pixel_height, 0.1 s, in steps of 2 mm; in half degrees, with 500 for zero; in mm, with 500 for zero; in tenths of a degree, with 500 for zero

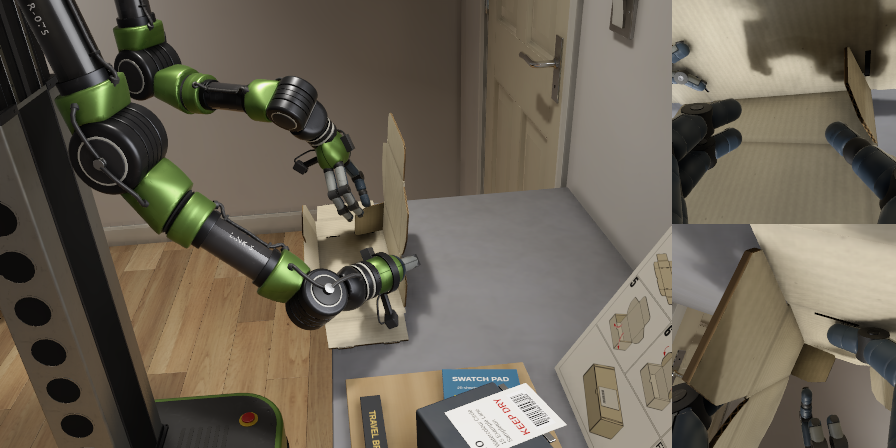R 47 605 939, 26 48 84, -92 40 5, 65, tips 0 -21 147, 12 38 145, -12 85 142. L -4 546 1084, 36 89 -29, 32 18 93, 59, tips 0 39 146, 12 -38 146, -12 -38 146. Base. Camera 1423, -4 47 88, 100 9 0

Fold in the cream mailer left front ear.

R391271407499500497499t500501499i500509502m500493504 L347201440492482510501t500500500i500500500m500500500 B500500500
